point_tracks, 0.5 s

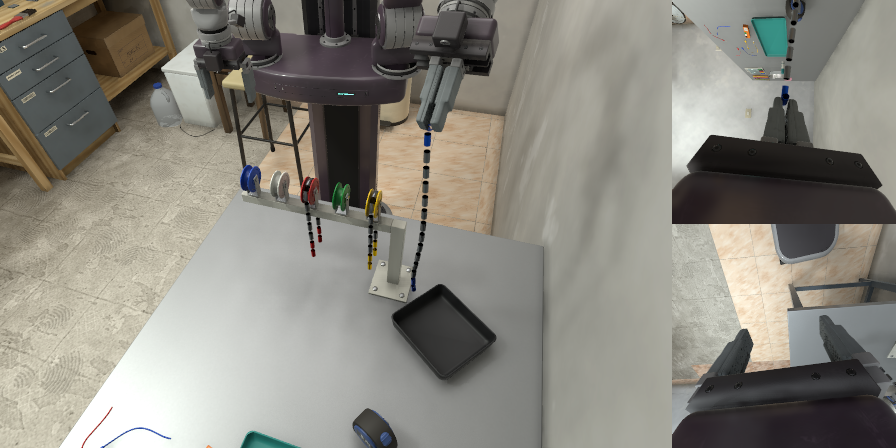R -246 -304 977, 4 67 74, 98 13 -17, 94. L 119 -132 523, -31 95 -5, 86 26 -43, 7. Camera 742, -4 -67 -74
0: (216.3, 41.5, 0.888)
1: (206.7, 90.7, 0.987)
2: (252.4, 94.4, 0.967)
10: (458.9, 27.9, 0.529)
11: (441.2, 118.8, 0.517)
12: (420.2, 115.5, 0.529)

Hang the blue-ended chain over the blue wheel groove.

0: (216.2, 41.5, 0.888)
1: (206.6, 90.7, 0.987)
2: (252.3, 94.4, 0.967)
10: (391.5, 23.0, 0.557)
11: (367.8, 109.3, 0.552)
12: (354.4, 106.5, 0.561)
